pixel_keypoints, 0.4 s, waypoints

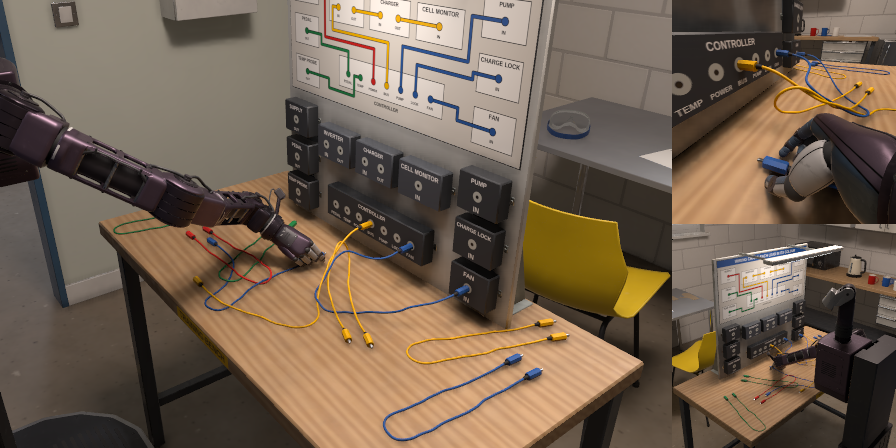R -47 75 1535, 49 50 72, 65 34 -68, 15, tips 13 20 104, 13 59 105, 5 37 62, -8 34 55, -18 33 49. Base. Camera 1568, 0 -89 -45

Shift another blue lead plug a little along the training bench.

R452510499476542498483550502t500504500i500495500m500500499r500501499l500500499 B500500500
